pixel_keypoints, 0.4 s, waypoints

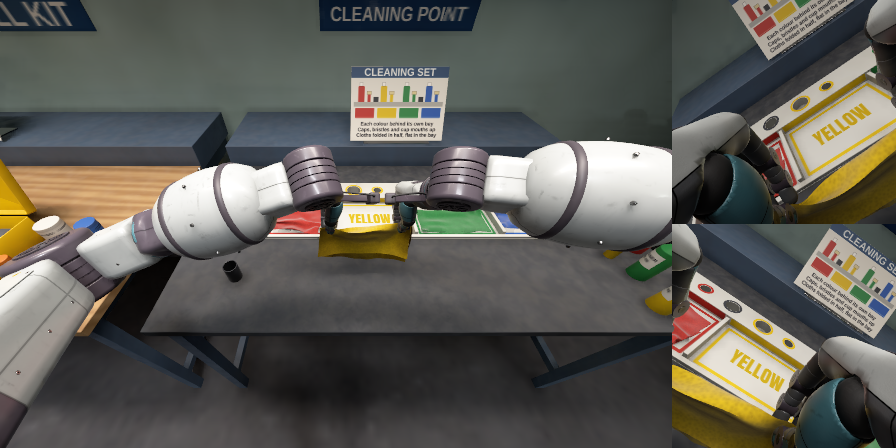R 168 4 615, 0 70 72, 0 -72 70, 0, tips 23 53 150, 30 71 154, 6 69 152. L -15 6 615, 0 71 71, 0 71 -71, 0, tips 23 -51 151, 31 -69 154, 6 -68 153. Base. Head 0 46. Camera 634, 0 -70 -72

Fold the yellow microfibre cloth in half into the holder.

R582454541572512532570501539t501511496i500489496m500498499 L503453540502511536501503535t501485494i499513495m500503498 B500500500 E500500
